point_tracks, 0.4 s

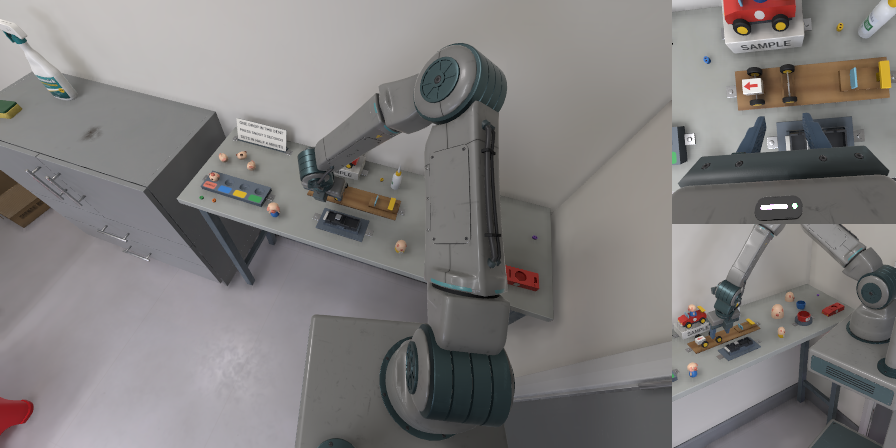R -18 -90 906, 14 19 97, 94 29 -19, 52. Base. Camera 789, 0 -54 -84
0: (321.6, 180.2, 0.789)
1: (317.9, 189.9, 0.913)
2: (340.3, 196.3, 0.899)
base: (0.000, 0.000, 0.000)

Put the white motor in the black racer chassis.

0: (311.5, 162.8, 0.837)
1: (309.3, 173.4, 0.960)
2: (330.5, 179.2, 0.947)
